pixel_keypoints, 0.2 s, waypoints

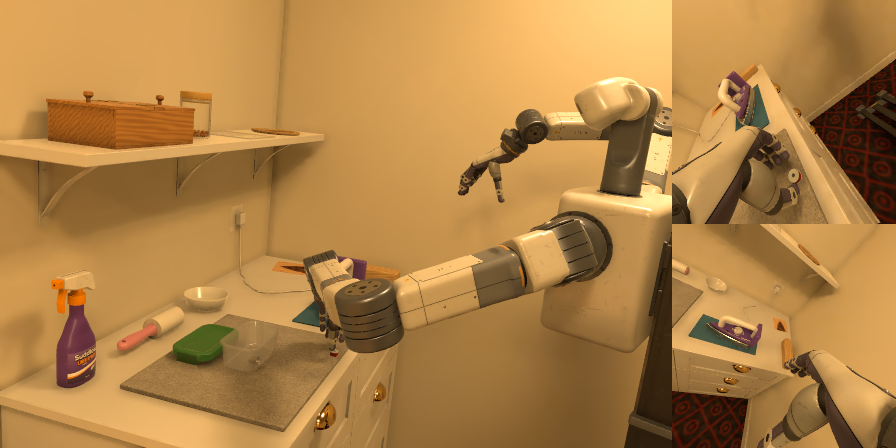R 396 -80 1633, -9 97 20, -76 -20 62, 96, tips 15 -12 123, 21 106 124, 4 106 125, -13 107 122, -28 104 102. L 0 270 1384, -9 97 21, -30 17 -94, 37, tips 15 -22 124, 21 -74 125, 4 -73 125, -13 -72 121, -28 -74 110. Base. Camera 594, 9 -97 -20

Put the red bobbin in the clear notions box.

R649389500 L503613503495692506501680500t500496500i500505500m500504500r500504500l501505500 B500500500
